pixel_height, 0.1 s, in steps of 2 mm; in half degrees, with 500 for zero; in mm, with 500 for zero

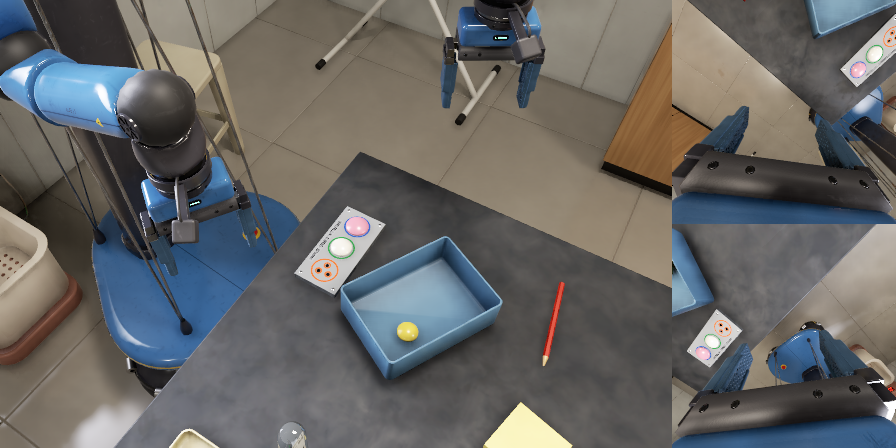R -163 619 439, 7 100 -6, -92 5 -39, 94. L 204 545 645, 3 100 -3, -100 3 4, 94. Camera 1543, 0 79 61, 100 0 0

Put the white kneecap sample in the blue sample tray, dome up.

R211252456 L481101493
